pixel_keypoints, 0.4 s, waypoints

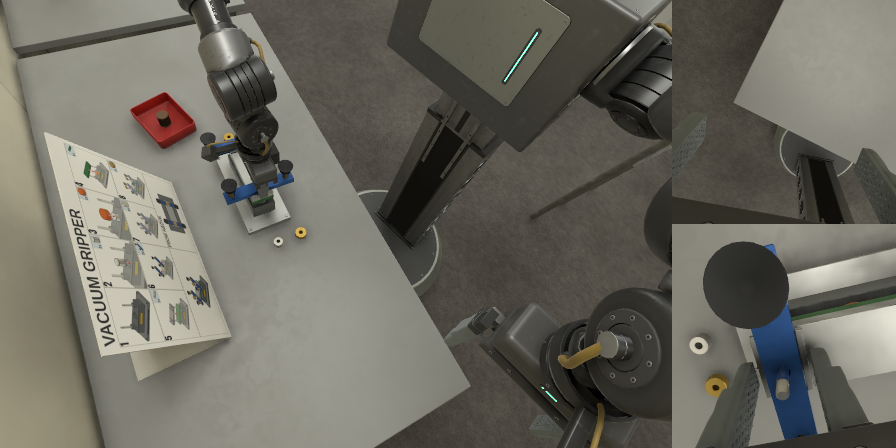R -172 -89 826, -12 44 89, -45 -82 34, 39. L 175 168 398, -12 43 89, -67 -70 25, 110. Base. Camera 840, 12 -43 -89

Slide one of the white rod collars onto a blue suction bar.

R418380472428447476417415476 L738717500 B500500500
